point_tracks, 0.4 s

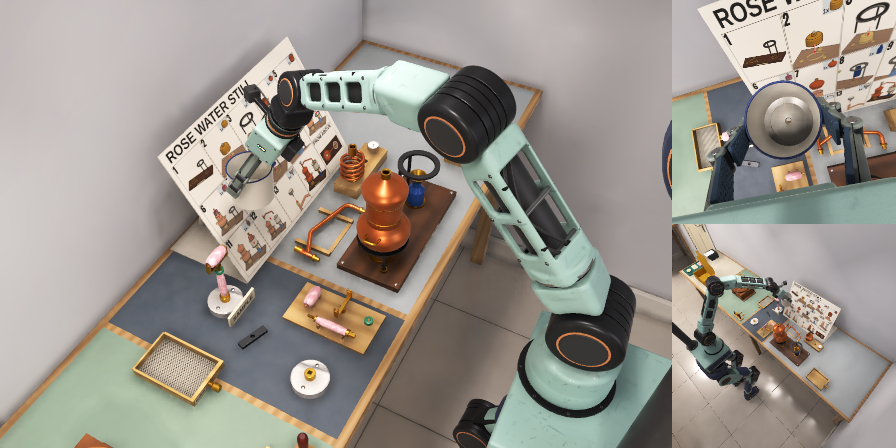R -168 -97 1315, -41 42 81, 50 -64 59, 88. Base. Camera 1167, -1 -68 -74
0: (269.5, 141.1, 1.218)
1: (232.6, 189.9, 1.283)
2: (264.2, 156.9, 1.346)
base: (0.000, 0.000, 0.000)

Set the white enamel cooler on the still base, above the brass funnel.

0: (312.6, 126.2, 1.251)
1: (276.1, 167.9, 1.330)
2: (309.9, 143.2, 1.379)
